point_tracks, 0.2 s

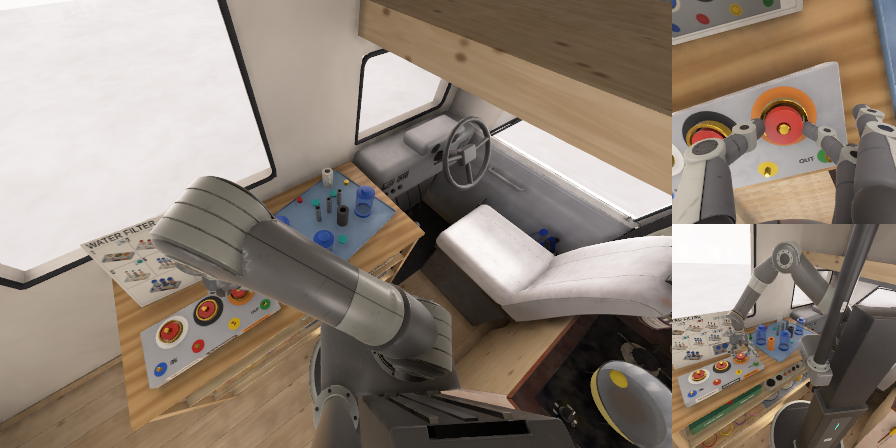R -359 236 820, 1 54 84, 97 -20 12, 48, tips 0 -37 176, 30 98 176, 0 34 178, -30 103 174. Base. Camera 898, 0 -55 -84
0: (222.8, 276.3, 0.719)
1: (227.3, 289.7, 0.816)
2: (246.3, 285.4, 0.824)
3: (0.000, -0.037, 0.176)
4: (0.030, 0.098, 0.176)
5: (0.000, 0.034, 0.178)
6: (-0.030, 0.103, 0.174)
base: (0.000, 0.000, 0.000)

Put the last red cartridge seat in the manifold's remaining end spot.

0: (220.8, 274.2, 0.705)
1: (224.4, 288.4, 0.801)
2: (246.1, 283.4, 0.810)
3: (0.000, -0.043, 0.176)
4: (0.030, 0.102, 0.174)
5: (0.000, 0.040, 0.178)
6: (-0.030, 0.106, 0.171)
